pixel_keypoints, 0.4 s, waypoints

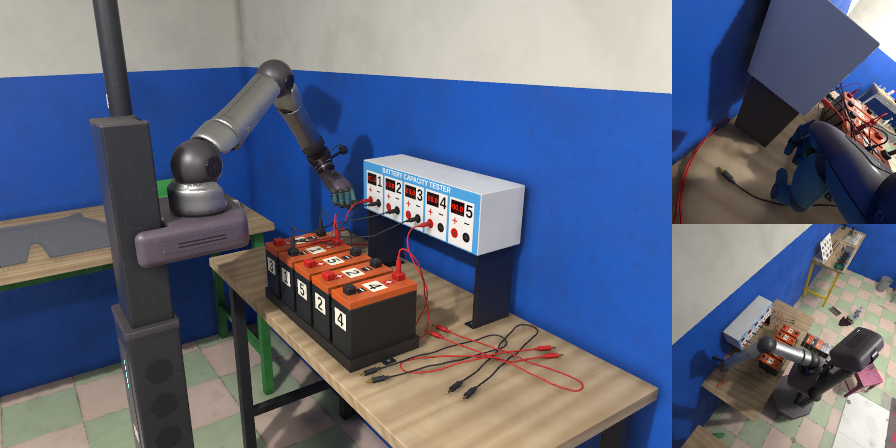R 30 -44 1749, 12 93 35, 61 21 -76, 11, tips 17 28 106, 17 66 108, 6 43 74, -10 40 66, -21 39 59. Base. Camera 1502, -2 -95 -32

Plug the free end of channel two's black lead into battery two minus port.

R514483544514532541518535546t500500500i500500500m500500500r500500500l500500500
